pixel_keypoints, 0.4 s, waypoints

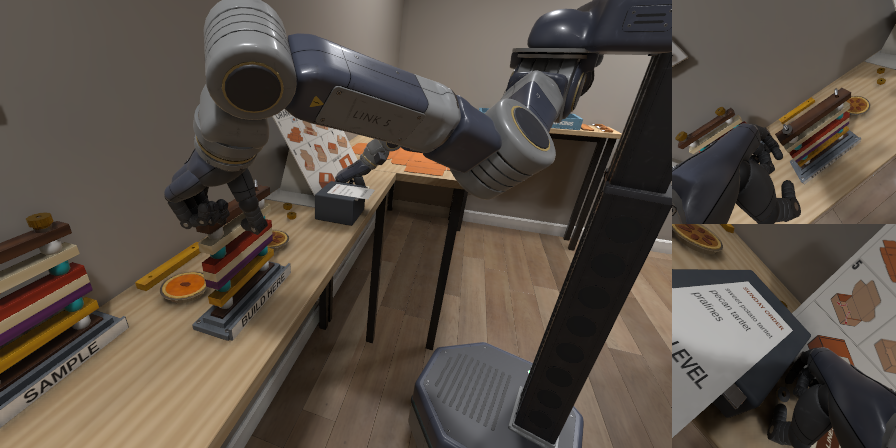R 36 -65 1068, -2 89 45, -100 -6 7, 17, tips 17 25 106, 17 69 107, 6 43 74, -10 40 66, -22 39 59. L -132 7 451, 13 79 59, 87 19 -45, 18, tips 17 -24 106, 17 -70 108, 6 -44 74, -10 -41 65, -21 -39 60. Base. Camera 412, 2 -90 -44

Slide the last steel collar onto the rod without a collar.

R512412501514468501506467500t500505500i500495500m500500500r500500500l501500500 L366379500411511498388502502t500500501i500500500m500500500r500500499l500500500 B500500500
